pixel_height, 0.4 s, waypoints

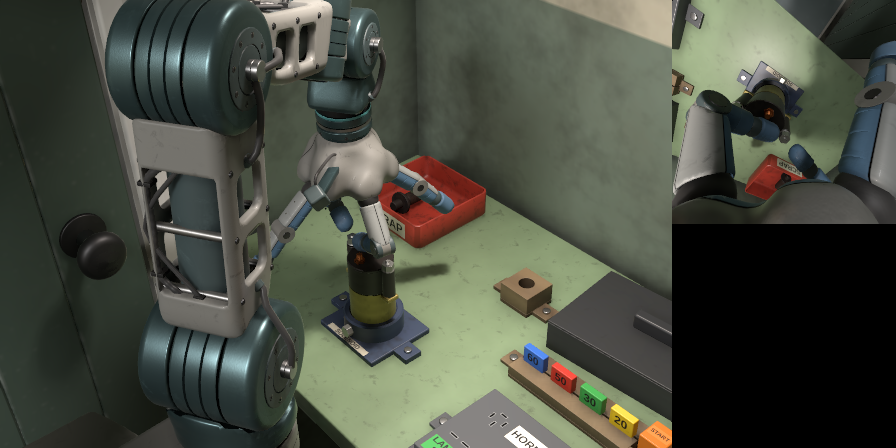R -25 661 862, 0 100 0, -44 0 90, 22, tips 0 -20 128, 124 0 138, 0 21 128, -123 0 138. Camera 767, -4 59 81, 100 7 0

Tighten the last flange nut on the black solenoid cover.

R353246105500399500501t500500500i500500500m500500500r500500500
